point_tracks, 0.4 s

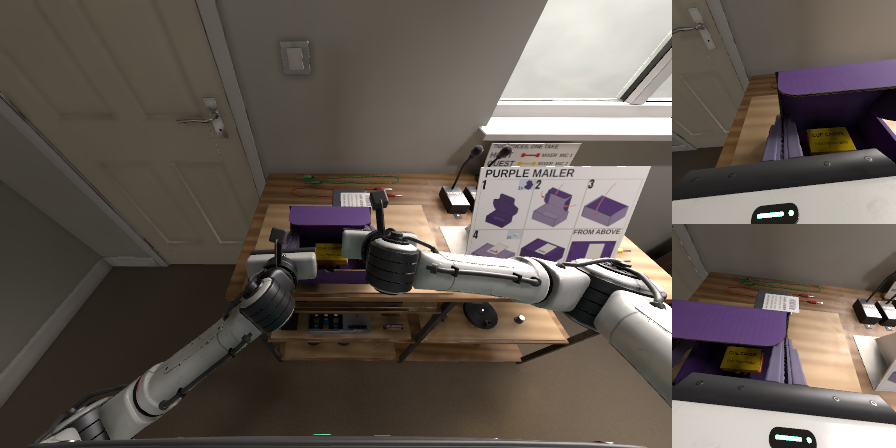R 81 18 550, 3 -14 99, 100 5 -3, 2. L -108 31 576, -3 -34 94, 100 -5 1, 2. Base. Head 0 47. Camera 571, 0 -68 -73
0: (375.0, 240.9, 0.431)
1: (363.5, 230.0, 0.550)
2: (372.5, 230.5, 0.549)
10: (284.5, 258.0, 0.464)
11: (297.2, 235.0, 0.577)
12: (288.6, 235.4, 0.576)
base: (0.000, 0.000, 0.000)
head: (0.002, 0.820)

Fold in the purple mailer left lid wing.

0: (373.7, 275.1, 0.446)
1: (359.2, 243.8, 0.555)
2: (376.2, 244.7, 0.554)
10: (286.5, 282.3, 0.489)
11: (297.2, 244.6, 0.585)
12: (289.4, 245.0, 0.585)
head: (0.000, 0.819)
